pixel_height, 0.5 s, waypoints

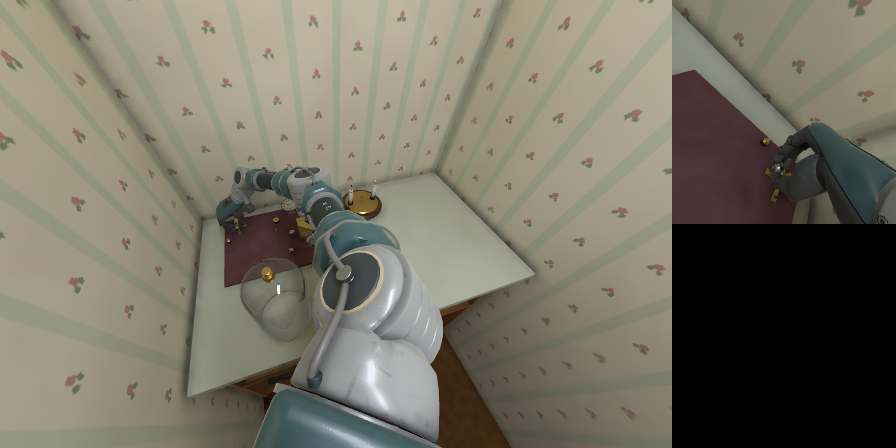R -378 644 548, -3 99 10, -93 1 -38, 11, tips 15 31 125, 24 58 126, 6 57 125, -10 43 56, -22 42 51. Base. Head -73 49. Camera 694, 0 75 66, 100 0 0

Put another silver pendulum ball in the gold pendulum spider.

R236228036500500500489t501508498i499493498m499498499r500500501l501500500 B500500500
